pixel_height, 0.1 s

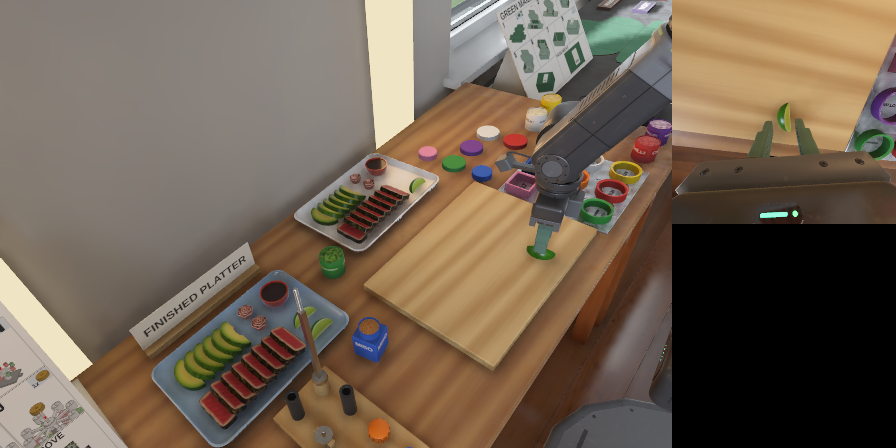R 300 635 615, 0 100 0, 50 0 87, 32. Base. Camera 693, -8 67 74, 99 12 0

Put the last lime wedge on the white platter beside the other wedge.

R541246038500502500496 B500500500
